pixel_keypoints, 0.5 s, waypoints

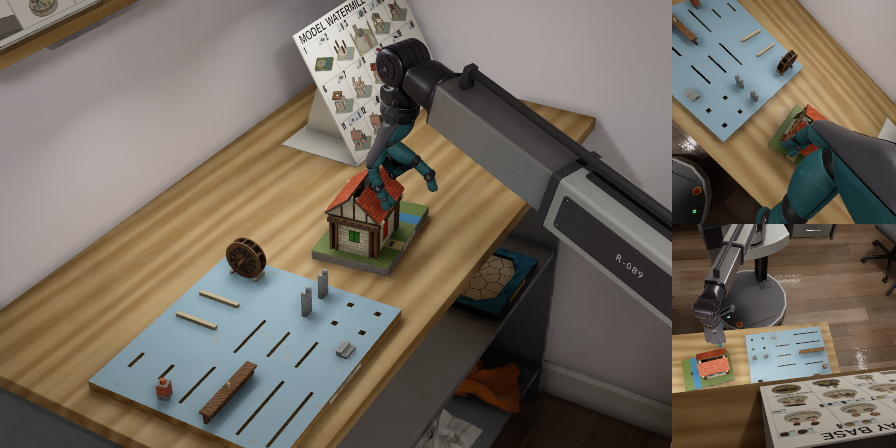R 122 -52 1735, 52 82 23, -74 30 60, 79, tips 15 0 122, 24 95 122, 6 93 123, -8 31 78, -18 32 70. Base. Camera 1954, -2 -83 -56

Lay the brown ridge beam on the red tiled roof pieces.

R499420460543512473512519461t500516500i500479501m500478500r500500500l500500500 B500500500
